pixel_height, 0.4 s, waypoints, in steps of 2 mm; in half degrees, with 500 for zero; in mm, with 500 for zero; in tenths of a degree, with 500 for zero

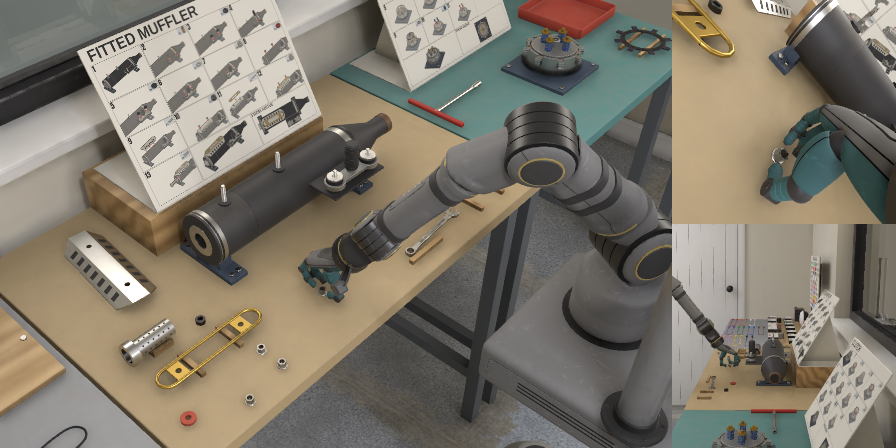R -24 1010 978, 0 100 0, -74 0 68, 16, tips 14 19 91, 14 60 92, 5 36 62. Base. Camera 1828, 0 66 75, 100 0 0

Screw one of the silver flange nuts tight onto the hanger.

R321292409500500499492t501505500i500493500m500500500 B500500500
